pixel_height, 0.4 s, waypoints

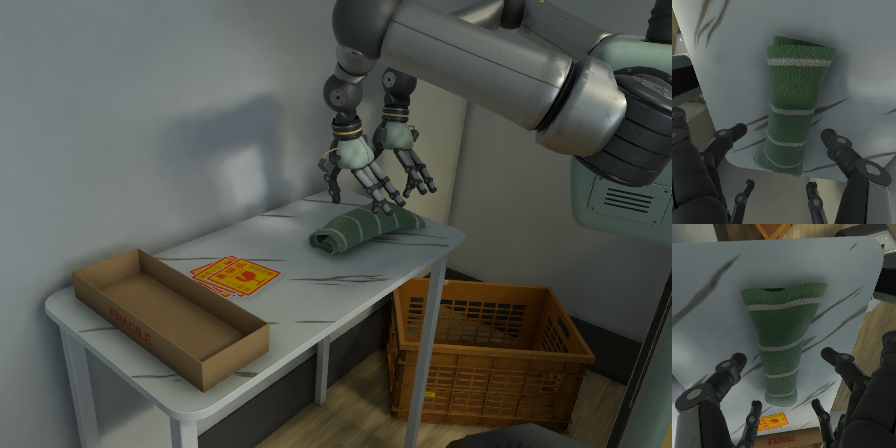R 142 419 1143, -3 98 -19, 79 -9 -60, 86, tips 0 -53 145, 23 102 129, 0 51 147, -23 103 129. L 67 423 1049, 18 98 6, -76 10 64, 86, tips 0 53 145, 23 -103 129, 0 -51 147, -23 -102 130. Base. Camera 516, 3 41 91, 100 -6 0

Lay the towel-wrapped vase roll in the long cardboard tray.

R410159145506504517500t500501500i500500500m500500500r500500500 L361190111494499515501t500500500i500501501m500500500r500499499 B500500500
